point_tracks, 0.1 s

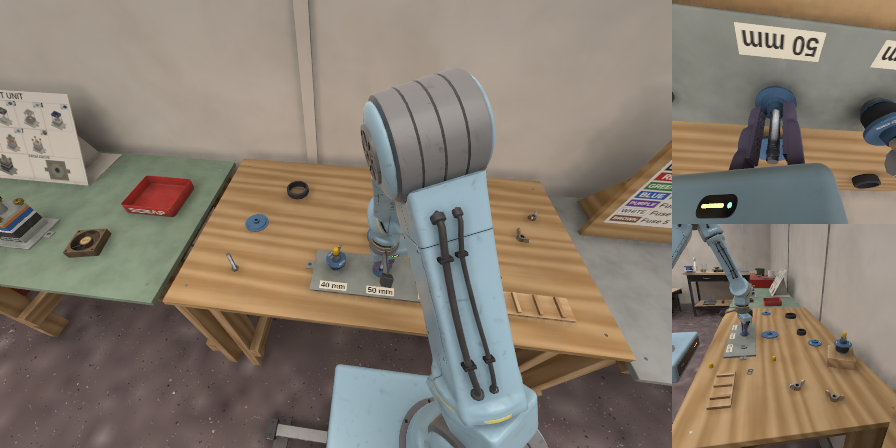R 111 109 721, 0 66 75, -98 14 -13, 22. Base. Camera 652, 0 -66 -76
0: (384.1, 236.0, 0.631)
1: (385.5, 263.7, 0.724)
2: (369.9, 266.3, 0.719)
base: (0.000, 0.000, 0.000)

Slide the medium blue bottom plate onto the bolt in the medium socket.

0: (384.2, 236.0, 0.631)
1: (386.7, 263.6, 0.724)
2: (368.9, 266.4, 0.718)
